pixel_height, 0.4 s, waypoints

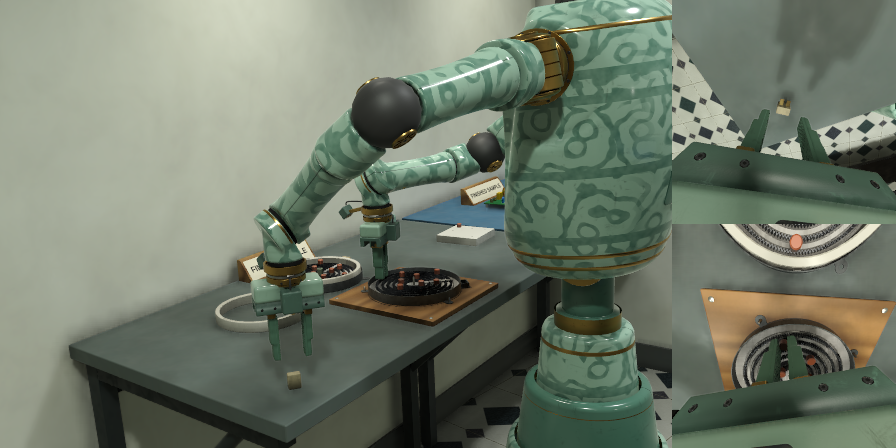R 66 501 1588, 1 100 0, 39 0 92, 11. L -107 483 1145, -1 100 0, 97 1 24, 40. Base. Camera 551, -2 23 97, 100 7 0

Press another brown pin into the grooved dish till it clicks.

R381277036500499499489 L291349067501500500500 B500499500
